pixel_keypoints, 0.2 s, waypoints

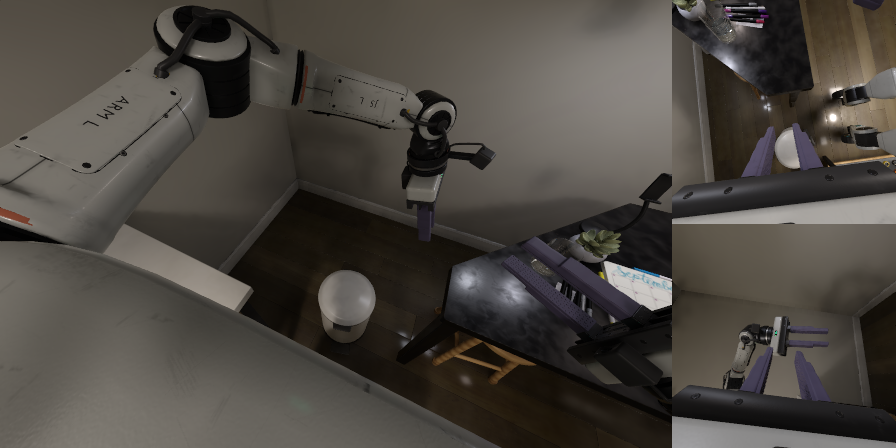R 278 48 343, -52 -67 53, 0 62 78, 40. L 208 11 533, 25 69 68, -43 71 -56, 32. Base. Head 24 52. Camera 1344, 0 -62 -78

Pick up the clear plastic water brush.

R779656502 L589444502585518502591494501 B500500542
